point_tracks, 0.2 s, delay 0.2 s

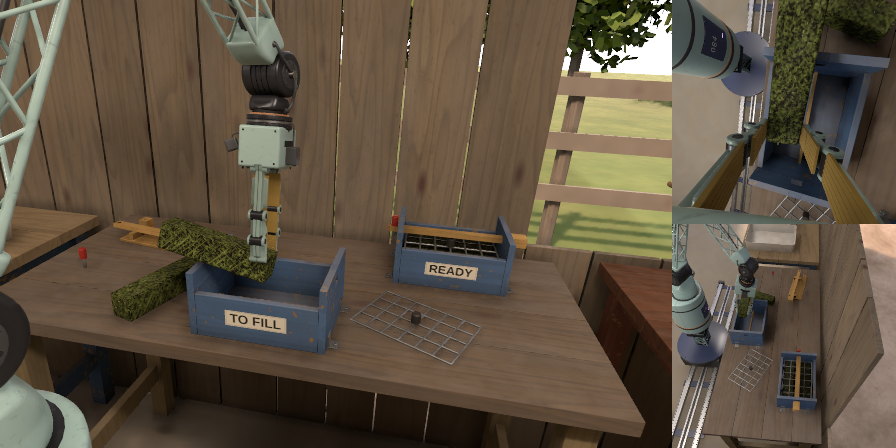R -147 45 930, -7 98 18, 17 -16 97, 58. Base. Camera 580, 4 -93 -37
0: (265.7, 186.9, 0.909)
1: (256.9, 249.3, 0.892)
2: (269.1, 241.4, 0.968)
base: (0.000, 0.000, 0.000)

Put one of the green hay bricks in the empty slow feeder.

0: (265.5, 222.0, 0.935)
1: (257.8, 282.9, 0.922)
2: (268.9, 273.1, 0.992)
